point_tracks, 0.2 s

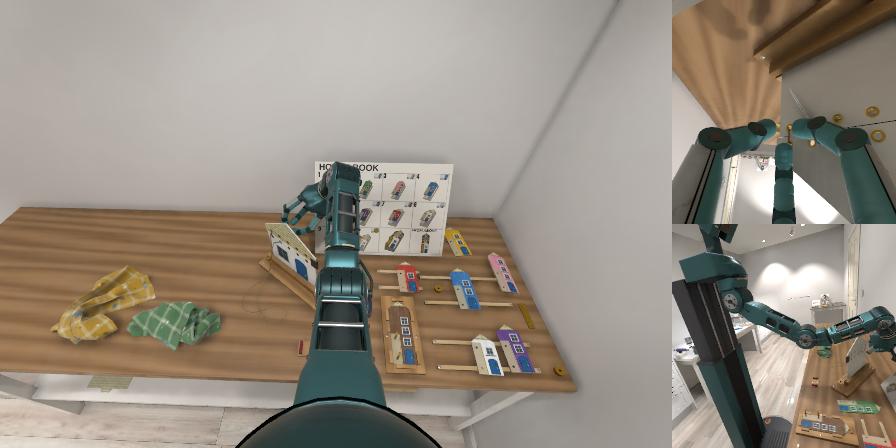R -125 0 804, -67 59 45, -19 45 -87, 18, tips 0 -17 153, 16 9 153, -15 9 152. Base. Camera 755, 0 -69 -72
0: (318.4, 196.7, 0.750)
1: (293.5, 220.1, 0.821)
2: (289.1, 226.2, 0.787)
3: (0.000, -0.017, 0.153)
4: (0.016, 0.009, 0.153)
5: (-0.015, 0.009, 0.152)
base: (0.000, 0.000, 0.000)

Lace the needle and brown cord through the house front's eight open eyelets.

0: (324.1, 205.5, 0.761)
1: (296.0, 227.1, 0.825)
2: (292.0, 232.8, 0.791)
4: (0.016, 0.010, 0.153)
5: (-0.014, 0.009, 0.153)
